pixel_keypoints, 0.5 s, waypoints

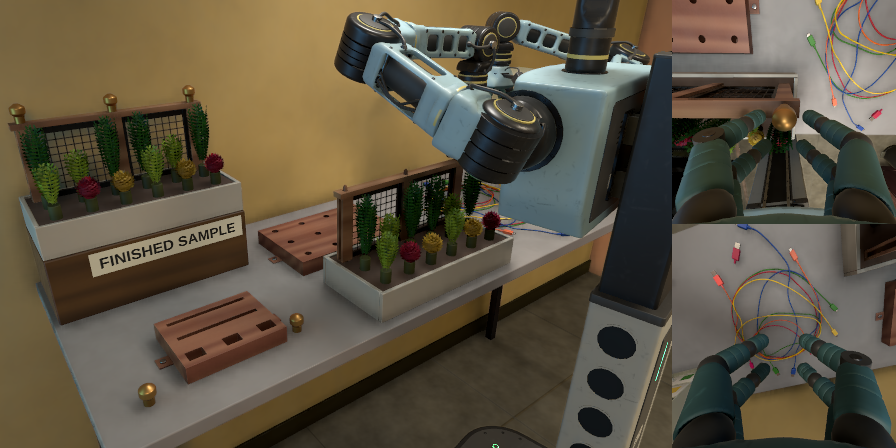R 393 -264 1314, 0 91 41, -93 15 -34, 30, tips 19 -23 131, 19 23 131, -19 23 131, -19 -24 131. L 280 -160 1127, 0 91 42, 80 -25 54, 37, tips 19 27 131, 19 -27 131, -19 -22 131, -19 22 130. Base. Camera 552, 0 -91 -41

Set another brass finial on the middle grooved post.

R659270499660342499646344501i500500500m500499500r500500500 L633285488635368486619373489t500500500i500501500m500497501r500503501 B500500500
